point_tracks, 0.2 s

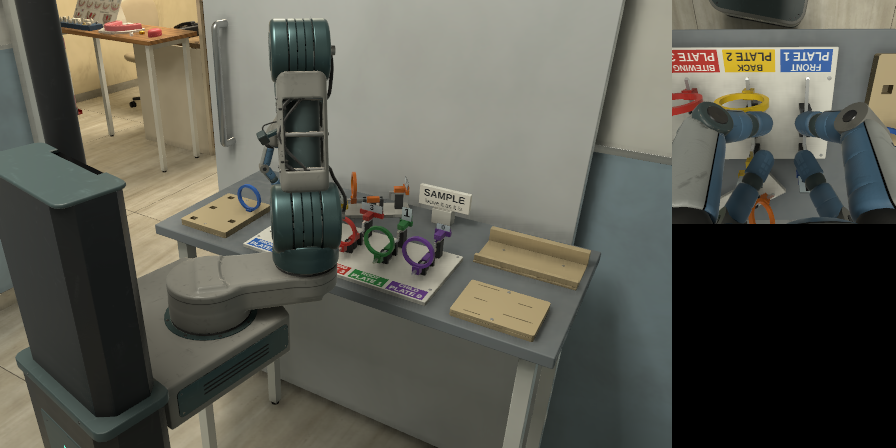R -97 -91 1353, -1 89 46, -24 -45 86, 36, tips 0 -28 157, 28 0 158, 0 28 157, -28 0 158. Base. Camera 682, 1 -89 -45
0: (289.7, 130.2, 1.298)
1: (293.5, 187.1, 1.329)
2: (289.0, 177.1, 1.378)
3: (0.000, -0.028, 0.157)
4: (0.028, 0.000, 0.158)
5: (0.000, 0.028, 0.157)
6: (-0.028, 0.000, 0.158)
base: (0.000, 0.000, 0.000)

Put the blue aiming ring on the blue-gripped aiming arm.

0: (274.7, 126.9, 1.336)
1: (278.7, 182.3, 1.368)
2: (274.9, 172.7, 1.416)
4: (0.028, 0.000, 0.157)
5: (0.000, 0.027, 0.158)
6: (-0.027, 0.000, 0.158)
